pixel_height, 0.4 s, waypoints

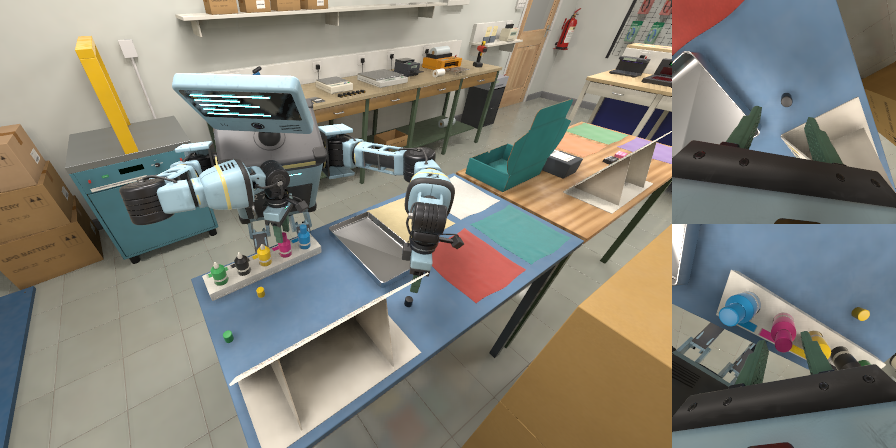R -174 620 721, -1 100 0, -23 0 -97, 46. L 211 632 544, 0 100 0, -21 0 -98, 60. Base. Camera 740, 0 63 78, 100 1 0

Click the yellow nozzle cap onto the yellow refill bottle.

R271238144501500499500 L414277108 B500501500
